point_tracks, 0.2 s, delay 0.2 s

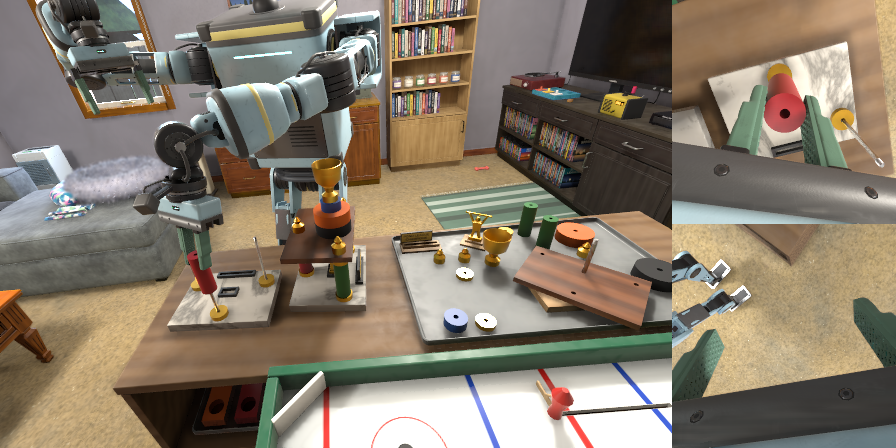R -506 -288 761, 28 90 34, -66 44 -61, 110. L -255 66 590, 0 93 36, -87 -17 45, 29. Base. Camera 1301, -10 -85 -52
0: (95.5, 47.5, 0.721)
1: (150.1, 96.8, 0.801)
2: (91.7, 108.1, 0.722)
10: (186.1, 195.8, 0.547)
11: (188.0, 255.7, 0.601)
12: (206.1, 261.7, 0.579)
base: (0.000, 0.000, 0.000)

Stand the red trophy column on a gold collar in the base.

0: (95.6, 47.5, 0.721)
1: (150.2, 96.8, 0.802)
2: (91.9, 108.1, 0.722)
10: (196.9, 223.9, 0.576)
11: (198.0, 278.8, 0.629)
12: (214.7, 285.0, 0.608)
